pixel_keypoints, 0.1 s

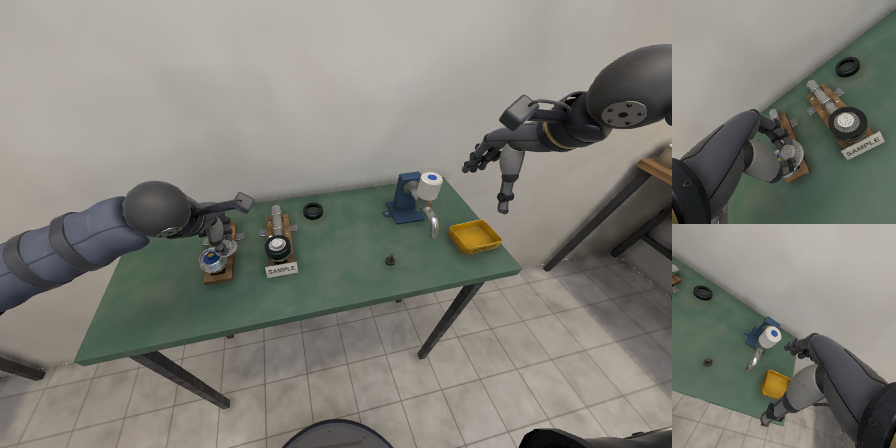R 270 -70 463, 0 70 72, -12 -71 69, 96, tips 15 -12 123, 21 106 124, 4 106 125, -13 107 122, -28 104 102. L -240 41 547, 1 70 72, 23 70 -68, 19, tips 15 -29 124, 23 -63 125, 6 -63 125, -10 -42 56, -22 -42 51. Base. Camera 1388, 0 -70 -72

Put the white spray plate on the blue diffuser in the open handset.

R681343500 L349465508371534516372522497t500493498i500505499m500504499r500498500l501500500 B500500500
